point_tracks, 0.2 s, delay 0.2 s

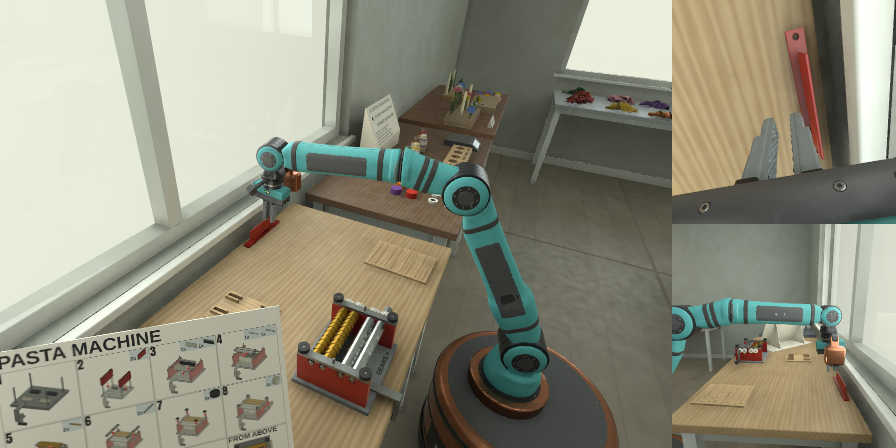R -217 -22 1258, -16 82 56, -89 -36 27, 14. Base. Camera 740, 6 -85 -53
0: (270.9, 184.1, 1.191)
1: (272.9, 218.0, 1.253)
2: (264.1, 214.4, 1.262)
base: (0.000, 0.000, 0.000)

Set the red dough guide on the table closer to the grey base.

0: (263.9, 182.3, 1.216)
1: (265.6, 215.4, 1.280)
2: (257.7, 212.1, 1.288)
